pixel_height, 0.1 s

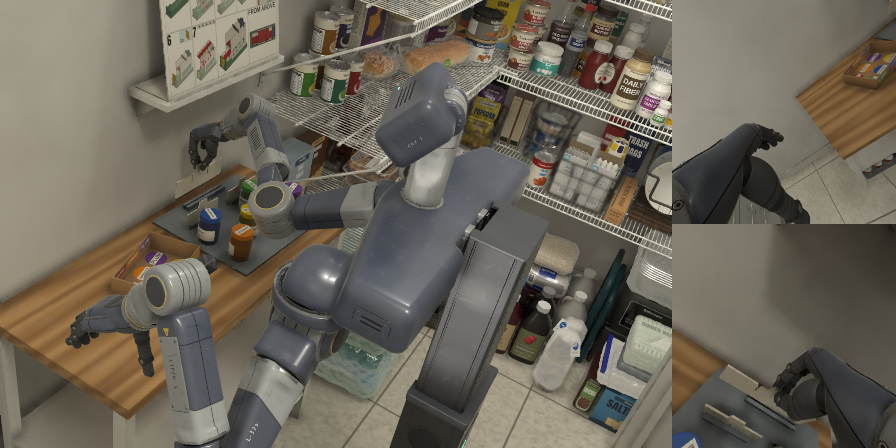R -172 918 1528, -8 100 5, -85 -9 52, 0, tips 15 40 124, 24 53 125, 7 54 125, -10 40 59, -21 40 54. L -188 829 788, 0 100 0, 87 0 -50, 96, tips 15 12 123, 21 -106 124, 4 -106 125, -13 -107 122, -28 -104 102. Base. Camera 1070, 10 56 82, 98 -18 0

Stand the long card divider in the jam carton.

R193171159500499500500t502514494i498492497m499493497r500501498l500501499 L118351241500500500500
